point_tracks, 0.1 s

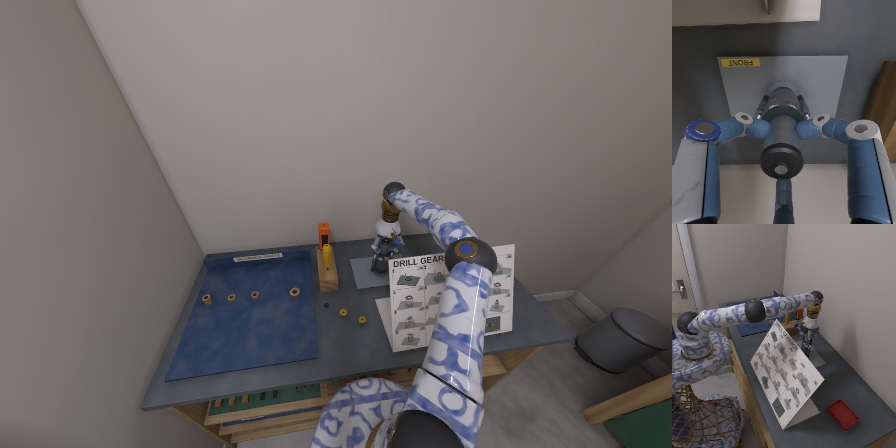R 190 98 884, 0 79 61, -92 -24 30, 30, tips 0 -24 132, 19 11 132, -20 11 132. Base. Camera 753, 0 -79 -61
0: (387.5, 223.9, 0.811)
1: (389.4, 249.6, 0.877)
2: (376.9, 246.2, 0.892)
3: (0.000, -0.024, 0.132)
4: (0.019, 0.011, 0.132)
5: (-0.020, 0.011, 0.132)
base: (0.000, 0.000, 0.000)

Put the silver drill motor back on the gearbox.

0: (387.4, 224.8, 0.814)
1: (387.4, 249.8, 0.882)
2: (378.6, 247.4, 0.892)
3: (0.000, -0.012, 0.125)
4: (0.005, 0.002, 0.122)
5: (-0.004, 0.000, 0.121)
